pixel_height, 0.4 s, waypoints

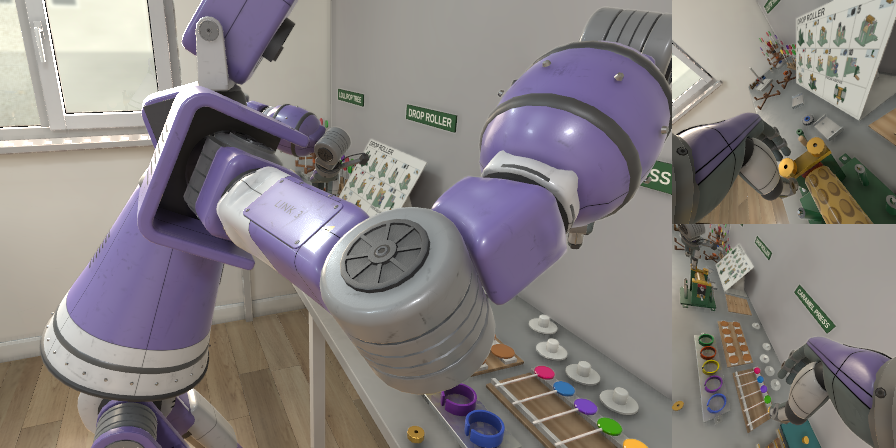R 286 198 522, 1 100 0, 50 0 87, 37, tips 15 21 124, 23 73 125, 6 73 125, -10 40 66. L -20 415 1228, 0 100 0, 26 0 -97, 33, tips 15 -23 124, 23 -71 125, 6 -71 125, -10 -40 66. Base. Camera 592, 0 35 94, 100 -1 0

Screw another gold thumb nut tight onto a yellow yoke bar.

R576228393500500500501t500500500i500499500m500501500r500500500 L327208177500514500486t500494500i500507500m500507500r500500499 B500500500
